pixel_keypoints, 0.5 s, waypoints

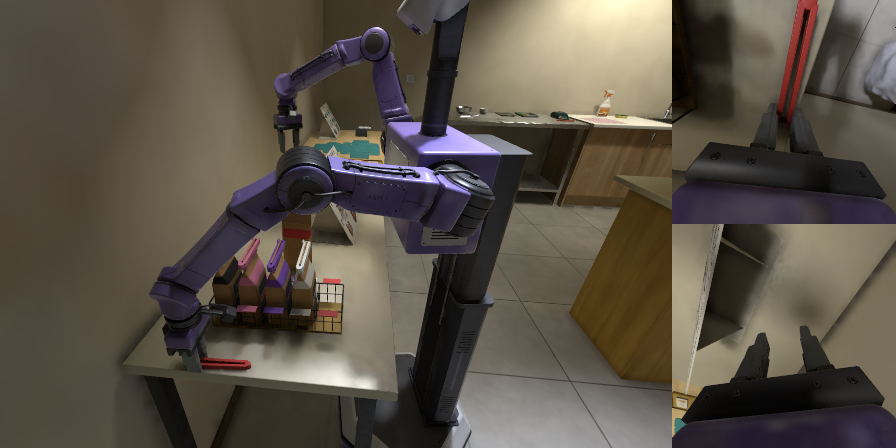R -176 -286 1181, -1 88 47, -86 23 -45, 44. L -311 308 702, -2 88 47, -5 47 -88, 21. Base. Camera 1440, 2 -88 -47

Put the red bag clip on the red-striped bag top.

R451336500 L347609454355682461362664454 B500500499
